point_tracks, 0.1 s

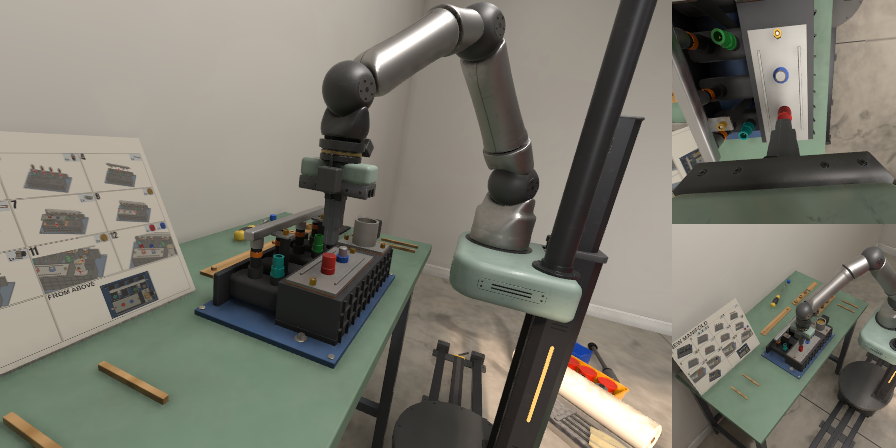R -8 20 534, -12 96 26, 91 20 -35, 0. Base. Camera 311, 12 -96 -26
0: (339.2, 160.9, 0.504)
1: (324.7, 234.2, 0.538)
2: (335.9, 236.9, 0.531)
base: (0.000, 0.000, 0.000)

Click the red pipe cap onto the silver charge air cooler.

0: (338.7, 164.8, 0.505)
1: (324.3, 237.6, 0.539)
2: (335.5, 240.4, 0.532)
